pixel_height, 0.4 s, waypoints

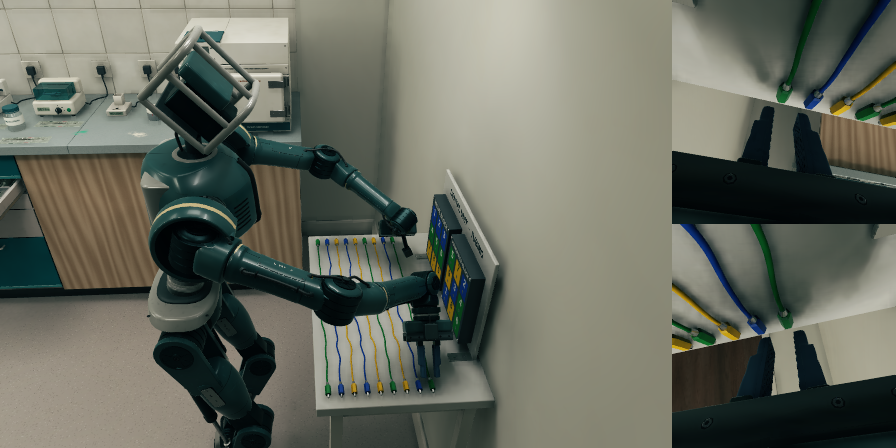R 236 976 810, 5 71 -70, 100 0 7, 21. L 197 976 1377, -5 71 70, -100 1 -8, 21. Base. Camera 1016, 1 56 83, 100 -1 0

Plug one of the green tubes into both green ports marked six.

R430379014500500499500 L392239013500501499500 B500500500
